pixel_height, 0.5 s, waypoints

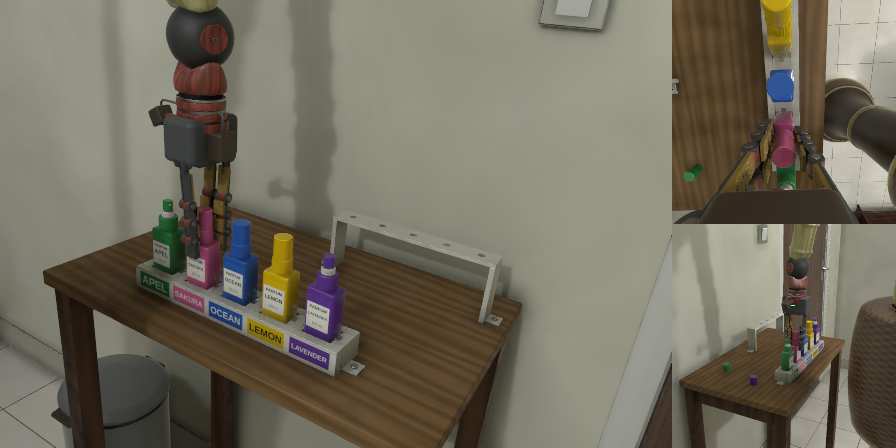R -162 330 713, 1 100 1, -52 1 -86, 29. Base. Camera 433, 3 38 93, 100 -9 0

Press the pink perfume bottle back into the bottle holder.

R202238104499500501513 B500500500
